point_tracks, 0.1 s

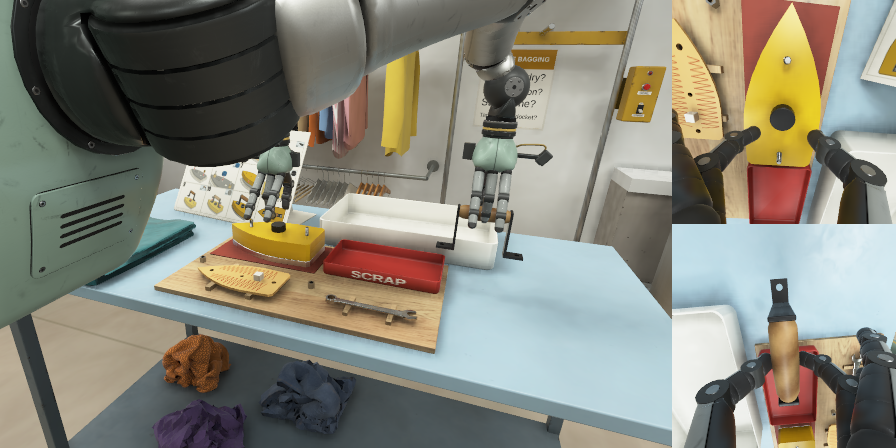R 296 -24 778, -4 95 32, -32 29 -90, 22, tips 0 -19 144, 23 81 144, 0 20 146, -23 86 142. L -133 -39 915, -1 94 35, 32 -33 89, 50, tips 0 35 145, 23 -103 129, 0 -33 147, -23 -102 129. Base. Camera 417, 3 -94 -35
0: (494.5, 149.9, 0.739)
1: (483.9, 208.0, 0.797)
2: (484.3, 213.6, 0.759)
3: (0.000, -0.019, 0.144)
4: (0.023, 0.081, 0.144)
5: (0.000, 0.020, 0.146)
6: (-0.023, 0.086, 0.142)
10: (276.0, 155.2, 0.872)
11: (284.6, 202.2, 0.946)
12: (271.3, 211.0, 0.884)
13: (0.000, 0.035, 0.145)
14: (0.023, -0.103, 0.129)
15: (0.000, -0.033, 0.147)
16: (-0.023, -0.102, 0.129)
base: (0.000, 0.000, 0.000)

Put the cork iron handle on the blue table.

0: (514.1, 161.6, 0.737)
1: (502.3, 220.1, 0.787)
2: (503.2, 224.1, 0.763)
3: (0.000, 0.010, 0.129)
5: (0.000, -0.024, 0.119)
6: (-0.023, 0.089, 0.140)
10: (276.2, 155.4, 0.872)
11: (284.7, 202.3, 0.946)
12: (271.4, 211.2, 0.884)
13: (0.000, 0.034, 0.145)
14: (0.023, -0.103, 0.128)
16: (-0.023, -0.103, 0.129)
